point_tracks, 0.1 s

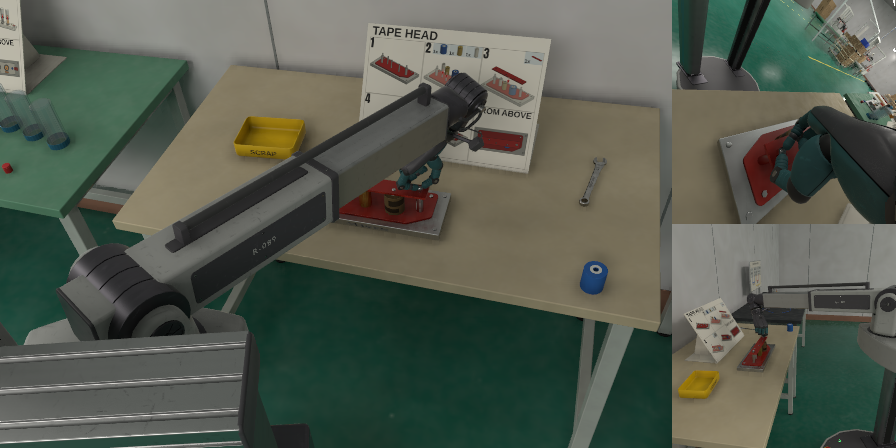R 179 -75 1421, 14 66 74, -94 31 -10, 0, tips 18 35 105, 19 58 103, 7 32 70, -8 29 64, -19 31 57. Base. Camera 1058, -10 -70 -71
0: (415.7, 146.7, 1.332)
1: (422.6, 186.7, 1.422)
2: (414.0, 189.6, 1.420)
3: (0.018, 0.035, 0.105)
4: (0.019, 0.058, 0.103)
5: (0.007, 0.032, 0.070)
6: (-0.008, 0.029, 0.064)
7: (-0.019, 0.031, 0.057)
base: (0.000, 0.000, 0.000)

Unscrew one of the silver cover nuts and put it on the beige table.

0: (417.1, 145.1, 1.332)
1: (423.6, 186.4, 1.420)
2: (414.5, 188.2, 1.420)
3: (0.018, 0.034, 0.105)
4: (0.019, 0.059, 0.104)
5: (0.007, 0.032, 0.071)
6: (-0.007, 0.029, 0.064)
7: (-0.017, 0.031, 0.057)
